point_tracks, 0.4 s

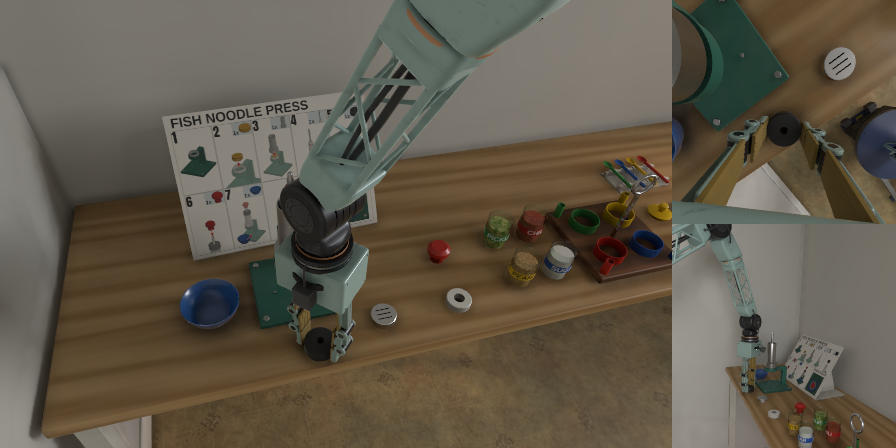R -28 207 883, -3 71 71, 87 37 -33, 57. Camera 802, 3 -71 -70
0: (320.2, 298.0, 0.799)
1: (301.2, 328.5, 0.896)
2: (338.2, 347.4, 0.871)

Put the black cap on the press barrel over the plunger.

0: (320.4, 261.9, 0.739)
1: (301.7, 302.8, 0.831)
2: (337.9, 314.0, 0.817)
